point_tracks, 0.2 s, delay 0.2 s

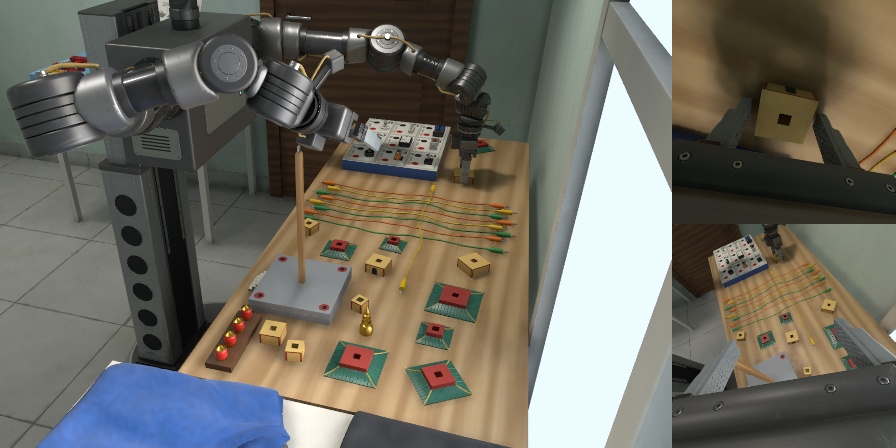R 11 -147 993, 42 14 90, 86 27 -44, 110. L 369 -148 1713, -1 86 51, -15 50 -85, 72. Base. Camera 762, 1 -86 -51
0: (308.8, 113.0, 0.885)
1: (309.3, 127.3, 1.022)
2: (376.3, 142.8, 0.964)
10: (468.0, 132.9, 1.652)
11: (463.3, 178.8, 1.674)
12: (462.3, 165.2, 1.753)
base: (0.000, 0.000, 0.000)

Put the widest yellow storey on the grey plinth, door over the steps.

0: (308.8, 112.9, 0.885)
1: (309.4, 127.3, 1.022)
2: (376.3, 142.8, 0.964)
10: (467.9, 133.0, 1.652)
11: (463.0, 175.9, 1.691)
12: (462.4, 168.2, 1.735)
base: (0.000, 0.000, -0.001)
